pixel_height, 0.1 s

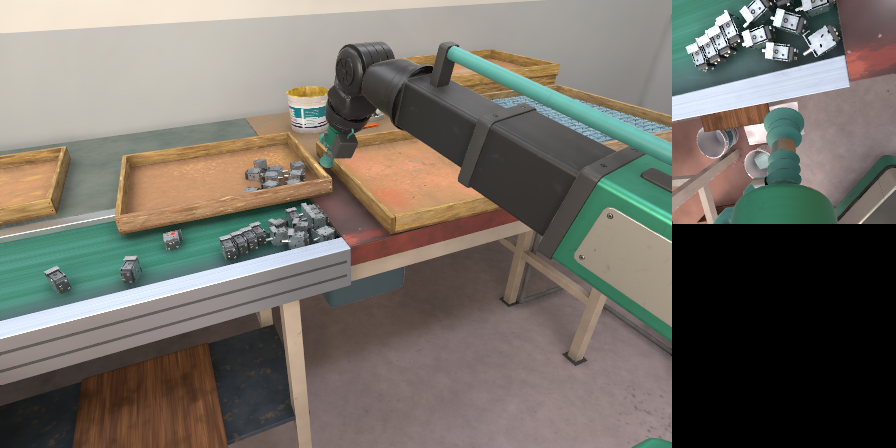R -23 286 685, -32 87 38, 91 17 38, 40. Camera 492, -1 51 86, 100 2 0

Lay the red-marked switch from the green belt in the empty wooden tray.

R298169190501495501500
